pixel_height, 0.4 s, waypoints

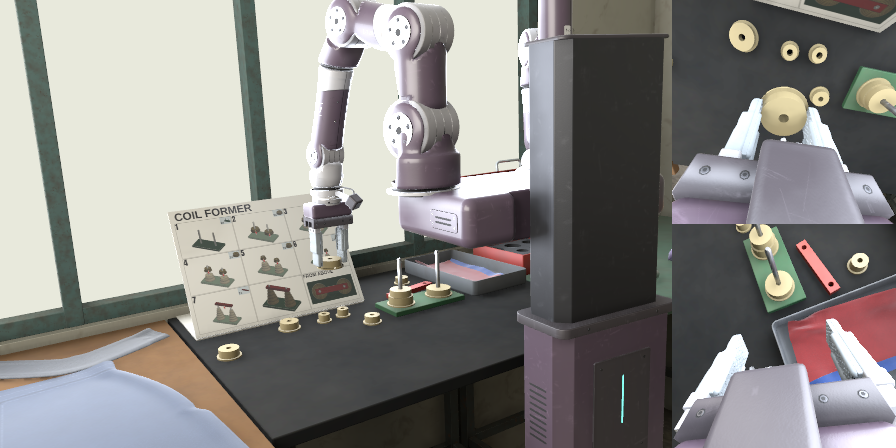R 355 312 1439, -64 73 -22, -30 2 95, 93. L -33 304 1247, -2 100 0, 87 2 49, 49. Base. Camera 460, -1 18 98, 100 7 0

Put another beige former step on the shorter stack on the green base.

R486232148 L393243160501500498490
